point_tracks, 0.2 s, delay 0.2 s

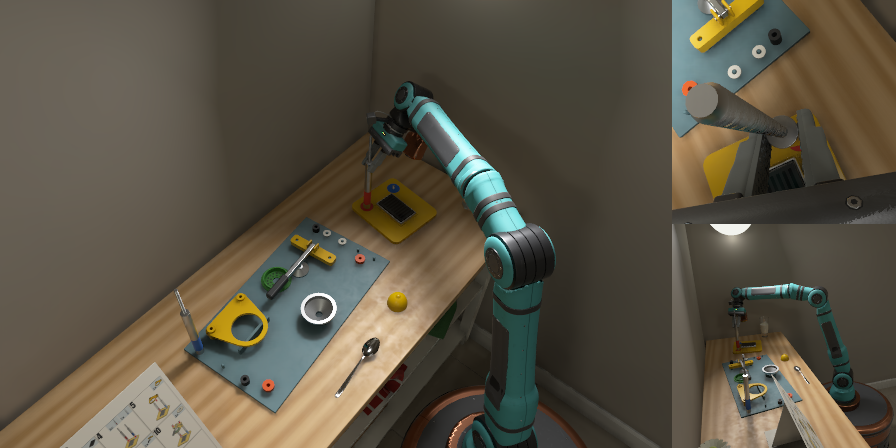R 95 -169 1630, -50 73 46, -47 -68 56, 22. Base. Camera 1347, 0 -64 -77
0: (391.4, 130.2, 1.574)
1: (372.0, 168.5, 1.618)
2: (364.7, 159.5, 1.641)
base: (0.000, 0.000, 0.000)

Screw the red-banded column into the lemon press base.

0: (392.0, 130.9, 1.572)
1: (370.6, 167.2, 1.621)
2: (366.0, 160.7, 1.638)
